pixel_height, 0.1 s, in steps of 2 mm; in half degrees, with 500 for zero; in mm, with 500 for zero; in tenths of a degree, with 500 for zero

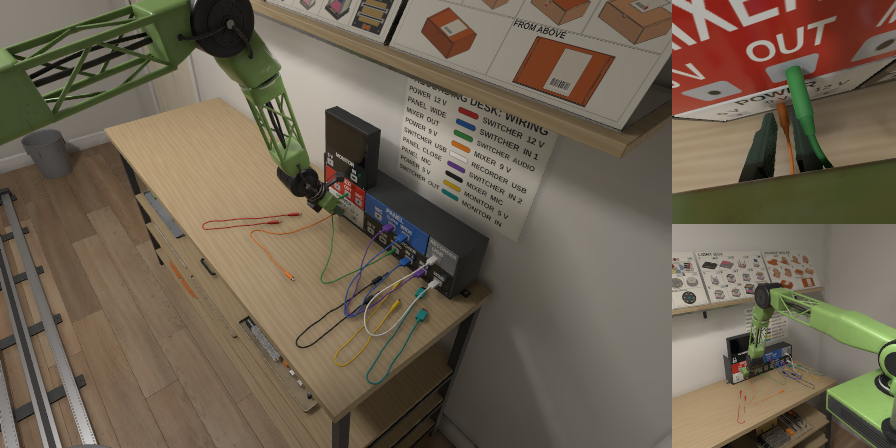R 17 827 1039, 48 80 37, 62 -1 -79, 20. Base. Camera 1676, 1 65 76, 100 -1 0

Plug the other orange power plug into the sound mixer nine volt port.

R333209433501503500501
